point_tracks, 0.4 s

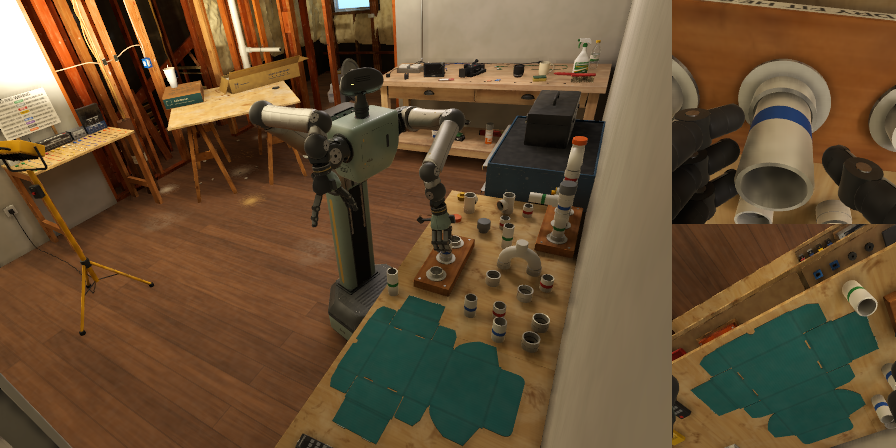R -9 -35 1326, 22 88 43, 83 -40 40, 126, tips 0 -75 145, 23 74 147, 0 74 147, -23 74 147. L 440 82 1583, 29 87 39, 52 -49 70, 50, tips 0 33 144, 23 -32 146, 0 -35 147, -23 -32 146. Base. Camera 1102, -13 -82 -55
0: (324.0, 179.3, 1.274)
1: (313.9, 221.2, 1.297)
2: (350.2, 204.1, 1.355)
3: (0.000, -0.075, 0.145)
4: (0.023, 0.074, 0.147)
5: (0.000, 0.074, 0.147)
6: (-0.023, 0.074, 0.147)
10: (439.9, 217.1, 1.536)
11: (448.2, 239.1, 1.608)
12: (442.5, 248.3, 1.558)
13: (0.000, 0.033, 0.144)
14: (0.023, -0.032, 0.146)
15: (0.000, -0.035, 0.147)
16: (-0.023, -0.032, 0.146)
base: (0.000, 0.000, 0.000)

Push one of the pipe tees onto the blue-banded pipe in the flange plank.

0: (324.1, 179.3, 1.274)
1: (314.0, 221.3, 1.297)
2: (350.2, 204.1, 1.355)
10: (440.5, 206.1, 1.508)
11: (448.8, 228.3, 1.584)
12: (442.9, 238.5, 1.528)
13: (0.000, 0.039, 0.144)
14: (0.023, -0.037, 0.146)
15: (0.000, -0.037, 0.147)
16: (-0.023, -0.037, 0.146)
